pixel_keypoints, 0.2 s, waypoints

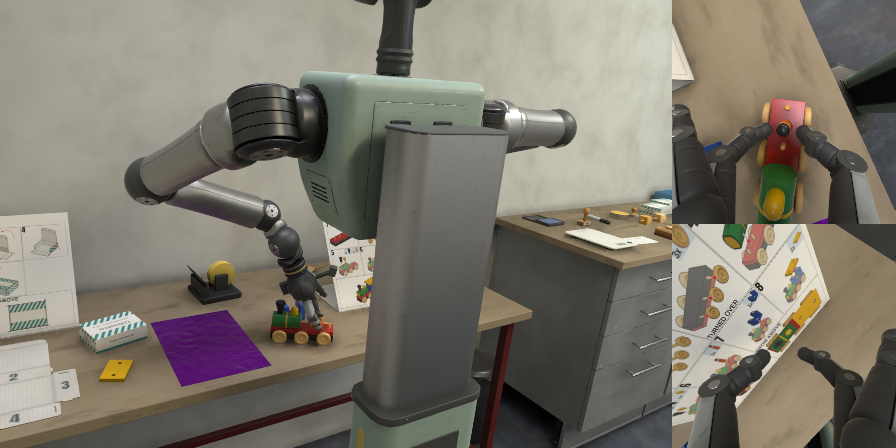R 261 58 1587, -6 76 65, 94 26 -22, 31, tips 0 -25 145, 23 102 129, 0 24 147, -23 103 129. L -47 245 1339, 33 87 37, 4 38 -92, 27, tips 0 23 145, 23 -100 131, 0 -21 147, -23 -98 133. Base. Camera 669, 7 -96 -28

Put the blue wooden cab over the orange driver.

R591482500575523500593531499t500500500i500500500m500501500r500500500 L464583500481649497481632503t500501500i500498498m500500500r500495496 B500500500
